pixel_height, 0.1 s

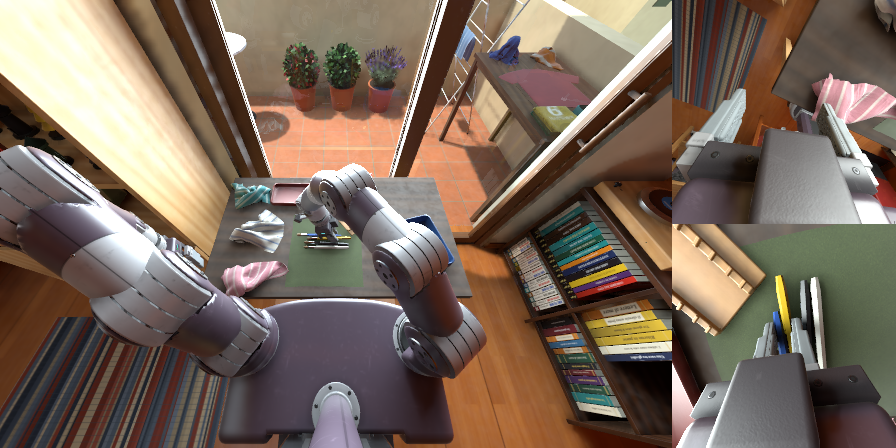R -7 747 423, 33 94 0, 1 -1 -100, 21. L -460 634 250, 0 100 0, 95 0 30, 94. Base. Head 0 57. Camera 765, 0 84 54, 100 0 0

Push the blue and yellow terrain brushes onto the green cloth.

R333235018500500500515 L180266131 E499500
